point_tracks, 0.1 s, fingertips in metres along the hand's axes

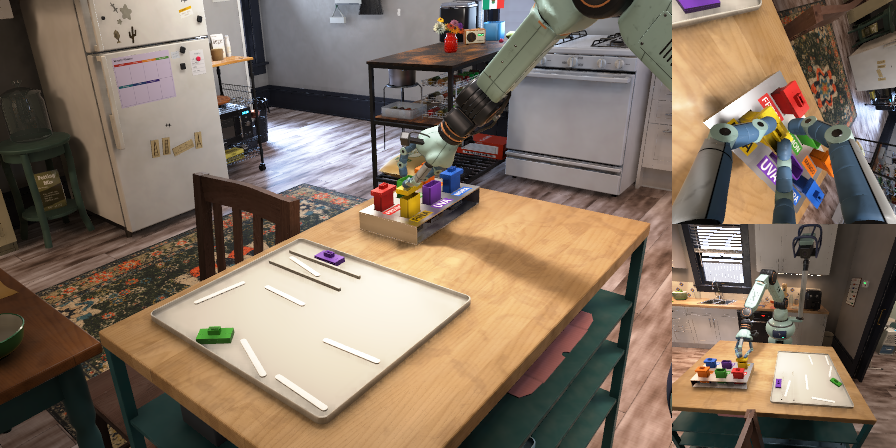R 163 -105 1293, -46 53 71, 25 -69 68, 19, tips 0 -19 146, 12 7 145, -17 10 146. Base. Camera 574, -6 -91 -40
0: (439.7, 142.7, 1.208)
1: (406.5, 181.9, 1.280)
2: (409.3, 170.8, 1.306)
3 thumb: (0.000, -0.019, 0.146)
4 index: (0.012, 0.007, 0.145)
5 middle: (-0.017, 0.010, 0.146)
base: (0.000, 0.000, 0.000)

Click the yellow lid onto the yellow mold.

0: (441.1, 146.5, 1.211)
1: (407.8, 182.9, 1.287)
2: (409.6, 176.2, 1.303)
3 thumb: (0.000, -0.016, 0.145)
4 index: (0.013, 0.007, 0.145)
5 middle: (-0.014, 0.006, 0.145)
